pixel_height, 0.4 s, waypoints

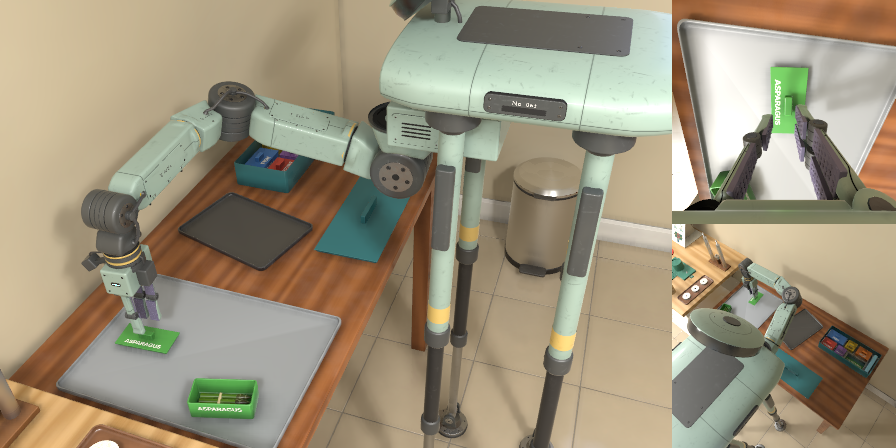R -406 887 922, 0 100 0, 26 0 97, 28. Base. Camera 961, -3 60 80, 100 5 0

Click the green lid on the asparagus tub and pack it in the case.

R140319060500500500500 B500500500
